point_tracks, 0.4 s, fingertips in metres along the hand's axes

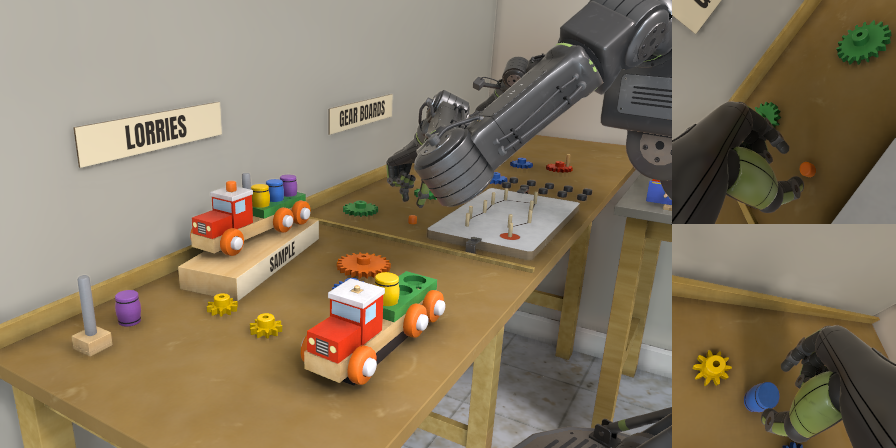R 425 -244 1796, 0 94 33, -32 -32 89, 30, tips 15 16 124, 15 78 125, 6 43 74, -10 40 66, -22 39 60. L 161 -54 1310, 0 94 33, 55 28 -78, 17, tips 15 -24 124, 15 -69 125, 6 -43 74, -10 -40 66, -21 -39 60. Base. Camera 1244, 1 -94 -34
0: (487.0, 95.5, 1.756)
1: (488.2, 139.6, 1.774)
2: (478.9, 136.2, 1.818)
3 thumb: (0.015, 0.016, 0.124)
4 index: (0.015, 0.078, 0.125)
5 middle: (0.006, 0.043, 0.074)
6 ring: (-0.010, 0.040, 0.066)
7 little: (-0.022, 0.039, 0.060)
10: (414.3, 140.3, 1.270)
11: (417.7, 199.2, 1.296)
12: (406.1, 194.8, 1.325)
13 thumb: (0.015, -0.024, 0.124)
14 index: (0.015, -0.069, 0.125)
15 middle: (0.006, -0.043, 0.074)
16 ring: (-0.010, -0.040, 0.066)
17 little: (-0.021, -0.039, 0.060)
base: (0.000, 0.000, 0.000)

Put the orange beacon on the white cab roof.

0: (486.7, 96.6, 1.757)
1: (487.9, 140.7, 1.775)
2: (478.6, 137.2, 1.819)
4 index: (0.015, 0.079, 0.125)
5 middle: (0.006, 0.043, 0.075)
7 little: (-0.021, 0.039, 0.060)
10: (414.2, 141.9, 1.273)
11: (417.6, 200.6, 1.298)
12: (406.1, 196.2, 1.327)
